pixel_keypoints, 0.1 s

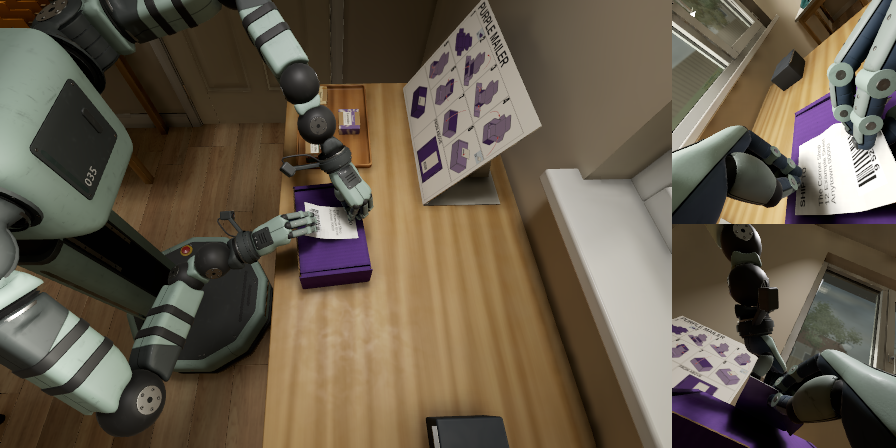R -56 -10 670, 78 -22 59, 51 -31 -80, 0, tips 13 38 104, 18 45 105, 4 47 104, -10 44 101. L 34 -17 695, 9 57 82, -66 -59 48, 0, tips 11 -34 103, 18 -40 105, 4 -41 105, -11 -42 102. Base. Camera 1476, 0 -48 -88

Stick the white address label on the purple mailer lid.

R417512500469495504475488496t501514494i498487494m500497499r500500500 L512428501t500498499i500499500m500501500r500500500 B500500500
